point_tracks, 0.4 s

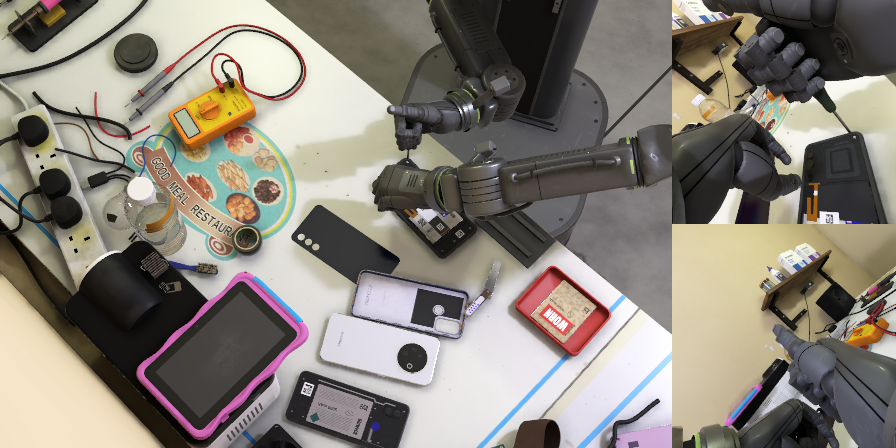R 94 -99 1389, -37 82 -44, -92 -40 4, 0, tips 59 78 67, 19 36 49, 5 34 43, -10 33 39, -23 30 41. L 86 -42 1472, -16 32 93, 93 37 4, 6, tips 12 -26 105, 13 -52 105, 5 -37 62, -8 -34 56, -18 -33 50. Base. Camera 1380, -3 -39 -92
0: (428.5, 90.0, 1.442)
1: (407.3, 156.4, 1.388)
2: (394.3, 150.9, 1.389)
3: (0.059, 0.078, 0.067)
4: (0.019, 0.036, 0.049)
5: (0.005, 0.034, 0.043)
6: (-0.010, 0.033, 0.039)
7: (-0.023, 0.030, 0.041)
10: (410.8, 165.9, 1.360)
11: (400.1, 198.5, 1.472)
12: (384.2, 192.1, 1.472)
13: (0.012, -0.026, 0.105)
14: (0.013, -0.052, 0.105)
15: (0.005, -0.037, 0.062)
16: (-0.008, -0.034, 0.056)
17: (-0.018, -0.033, 0.050)
base: (0.000, 0.000, 0.000)

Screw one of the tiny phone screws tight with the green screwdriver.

0: (399.4, 86.1, 1.444)
1: (431.3, 150.0, 1.389)
2: (418.1, 152.5, 1.385)
3: (0.054, 0.081, 0.067)
4: (0.019, 0.037, 0.047)
5: (0.005, 0.037, 0.044)
6: (-0.010, 0.035, 0.039)
7: (-0.024, 0.031, 0.040)
10: (410.9, 165.8, 1.360)
11: (400.1, 198.4, 1.473)
12: (384.2, 191.9, 1.472)
13: (0.012, -0.026, 0.104)
14: (0.013, -0.053, 0.105)
15: (0.005, -0.037, 0.063)
